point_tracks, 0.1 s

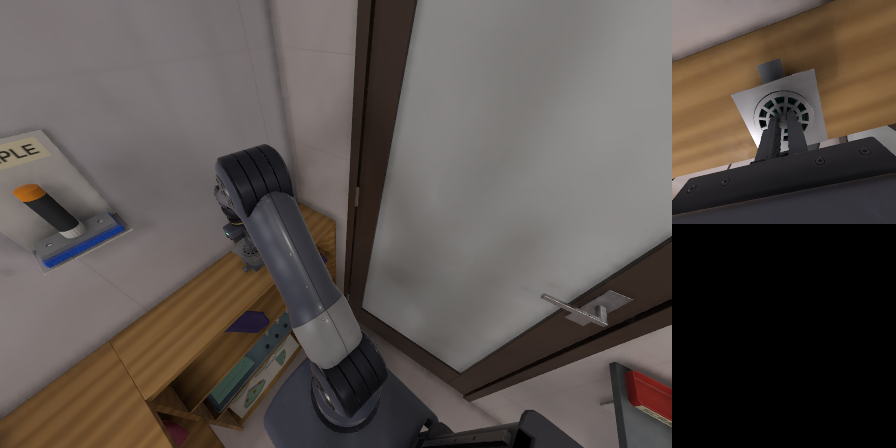R -301 74 796, 0 71 70, 60 -56 57, 12. Base. Camera 700, 0 -72 -70
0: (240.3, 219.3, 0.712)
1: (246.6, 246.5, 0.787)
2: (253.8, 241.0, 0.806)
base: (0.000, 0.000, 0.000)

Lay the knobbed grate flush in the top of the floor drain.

0: (240.6, 220.4, 0.715)
1: (248.2, 246.3, 0.794)
2: (252.7, 242.9, 0.805)
